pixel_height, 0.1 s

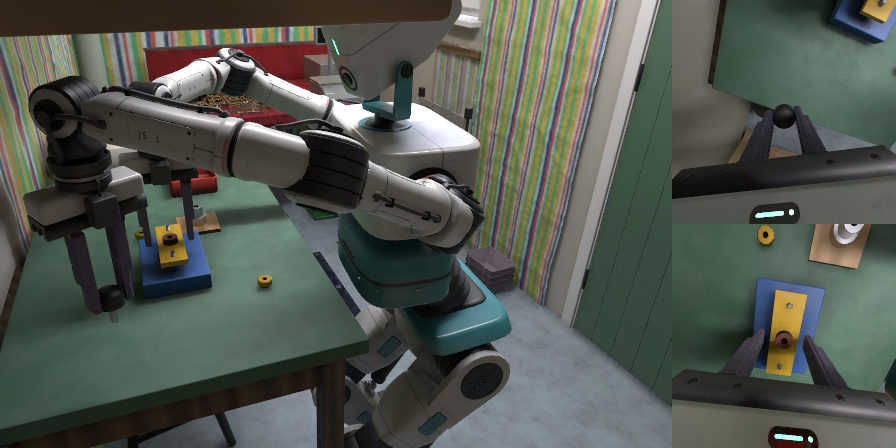R -314 483 887, 0 100 0, 93 0 36, 66. L -303 417 592, -1 100 0, 65 0 76, 35. Base. Camera 561, 0 46 89, 100 -1 0

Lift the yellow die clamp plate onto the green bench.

R169239069500500500500 L109294146500500500489 B500500500
